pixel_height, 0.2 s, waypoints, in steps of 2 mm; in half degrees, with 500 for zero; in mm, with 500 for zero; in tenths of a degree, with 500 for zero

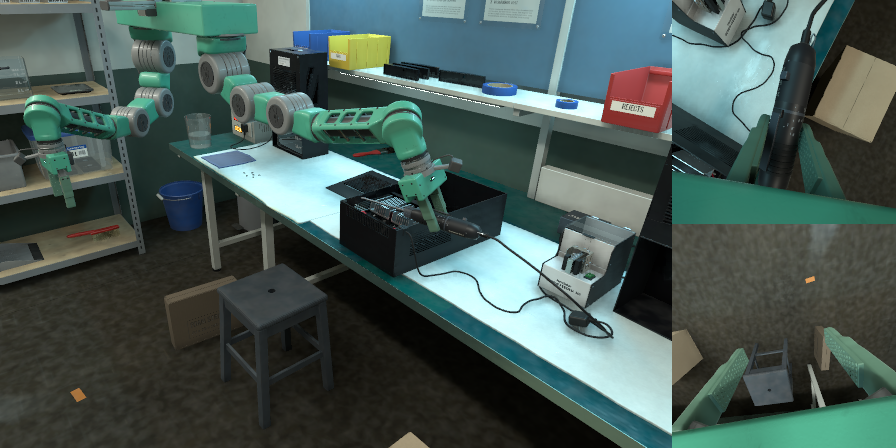R -782 556 1299, 0 100 0, -69 0 72, 104. L 239 478 974, 40 91 -14, -61 15 -78, 35. Base. Camera 1454, 0 44 90, 100 -1 0

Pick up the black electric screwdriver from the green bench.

R063196449 L440224489500500500491 B500500500
